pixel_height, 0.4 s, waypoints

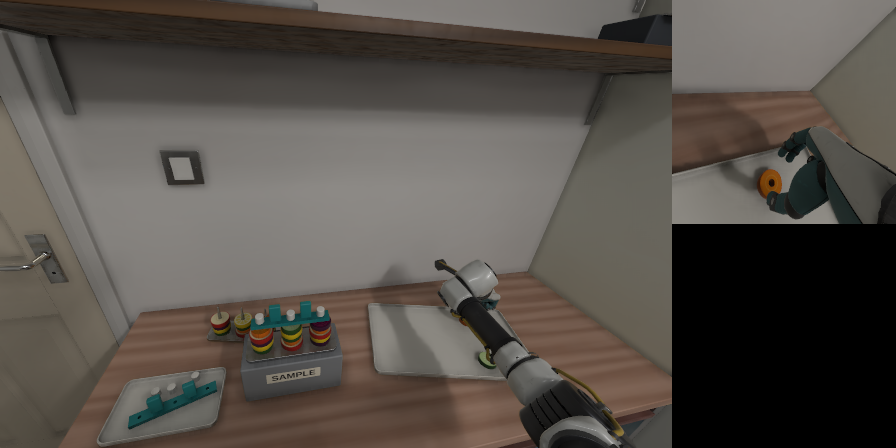R 430 581 604, 3 100 3, 74 -4 67, 49, tips 14 14 125, 24 78 125, 7 78 125, -10 40 66, -22 39 60. Base. Camera 622, 2 44 90, 100 -4 0

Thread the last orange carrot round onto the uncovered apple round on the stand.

R468312040496500504499t500501500i500501500m500500500r500500500l501500500 B500500500
